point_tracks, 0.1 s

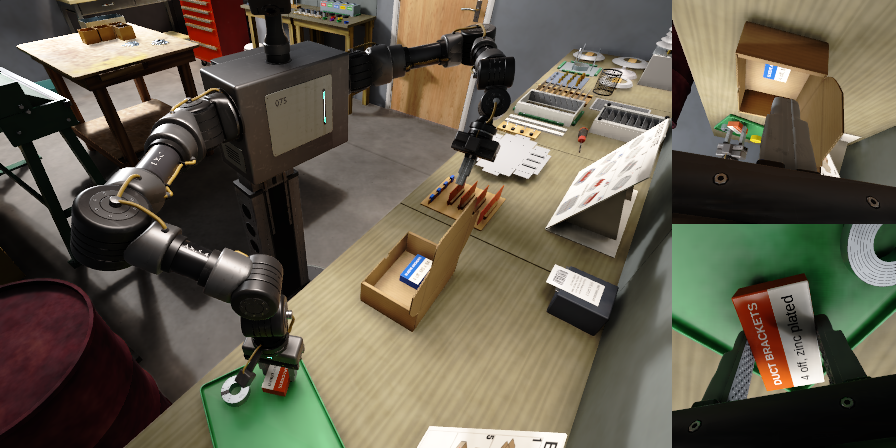R -121 318 764, 2 75 66, -98 -13 17, 49. L 338 -117 963, -34 92 21, 80 40 -46, 0. Base. Camera 776, -1 -75 -66
0: (271.2, 341.1, 0.685)
1: (294.3, 374.0, 0.758)
2: (263.7, 367.6, 0.770)
10: (478.3, 136.9, 0.939)
11: (463.3, 181.0, 0.959)
12: (456.2, 178.5, 0.968)
base: (0.000, 0.000, 0.000)

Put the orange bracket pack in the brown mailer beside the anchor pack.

0: (273.4, 320.8, 0.652)
1: (296.3, 357.3, 0.725)
2: (266.2, 350.7, 0.737)
10: (478.2, 136.5, 0.939)
11: (463.1, 180.6, 0.959)
12: (456.1, 178.1, 0.969)
